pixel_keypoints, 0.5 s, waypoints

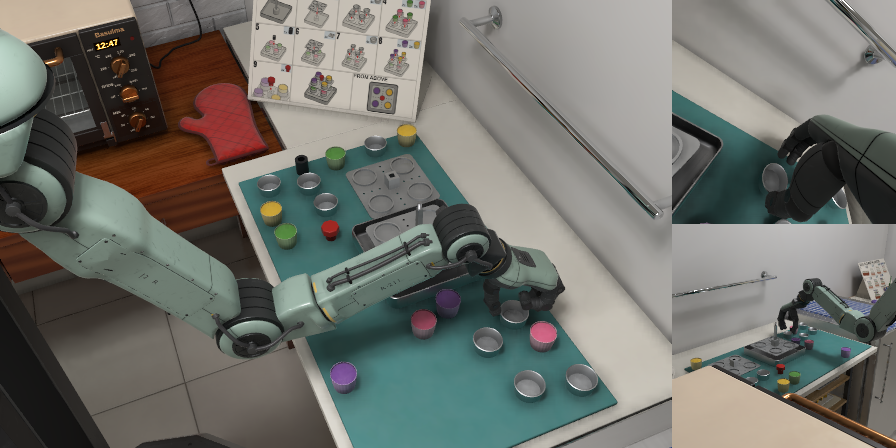R 310 135 1246, 5 69 72, 97 -20 12, 54, tips 20 20 149, 30 92 150, 8 92 150, -13 49 79. Camera 1866, -6 -69 -72

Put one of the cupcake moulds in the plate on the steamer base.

R685563516659636515694623514t500506500i500495500m500495500r500500500
